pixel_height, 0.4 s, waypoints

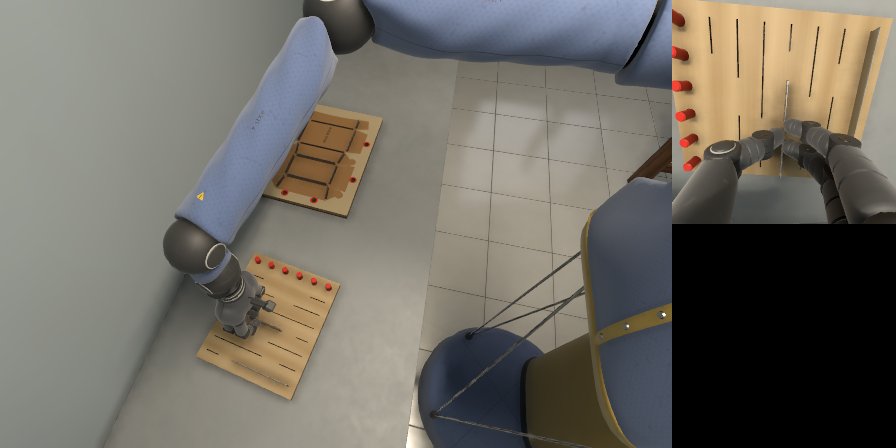R -230 854 256, -1 100 0, -37 0 -93, 0, tips 0 -11 176, 15 9 178, -15 9 178. Base. Camera 904, -3 86 50, 100 4 0

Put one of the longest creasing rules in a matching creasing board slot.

R253297077500500500500t500509497i500494497m500493497 B500500500
